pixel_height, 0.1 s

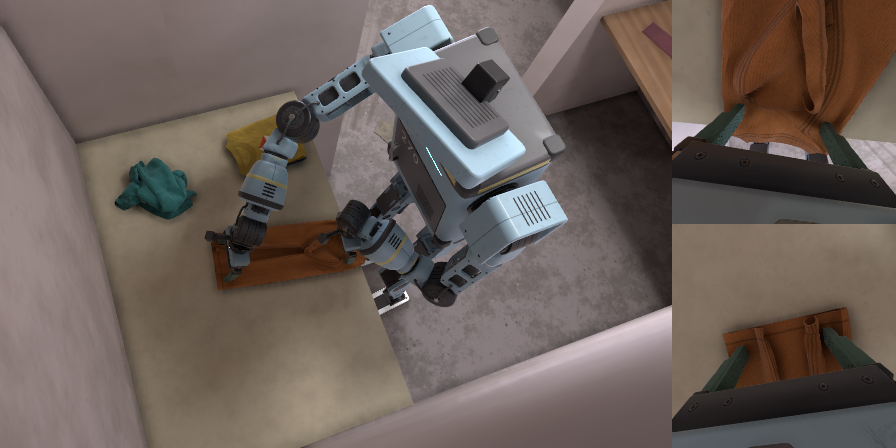R -144 1651 517, -36 93 -9, -21 1 98, 105. L 202 1652 580, 1 100 -1, -22 1 97, 105. Base. Camera 1670, 10 93 36, 99 -11 0

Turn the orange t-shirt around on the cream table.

R225259019499492503500 L342236016500492500500 B500500500
